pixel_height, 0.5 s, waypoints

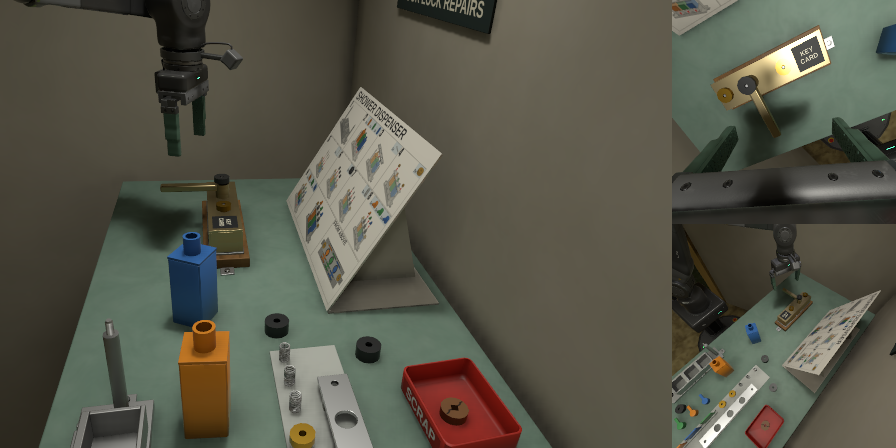R -240 298 889, 1 100 0, -11 0 -99, 110. Camera 498, 3 45 89, 100 -8 0

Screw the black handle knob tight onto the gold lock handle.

R171134211499446500500
